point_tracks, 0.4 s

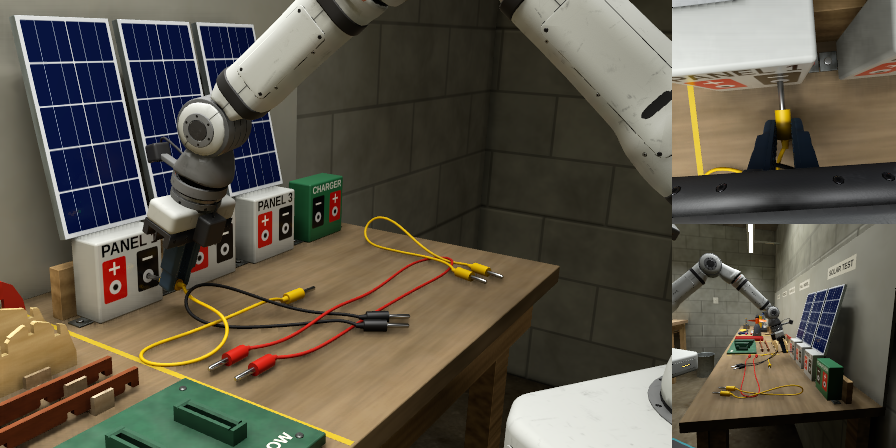R -214 72 933, -31 85 42, 55 -20 81, 14. Camera 375, 3 -96 -26
0: (194.3, 198.5, 0.883)
1: (164.3, 280.3, 0.919)
2: (183.4, 273.6, 0.947)

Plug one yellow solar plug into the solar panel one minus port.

0: (189.8, 197.7, 0.887)
1: (164.1, 277.6, 0.930)
2: (175.2, 273.7, 0.946)
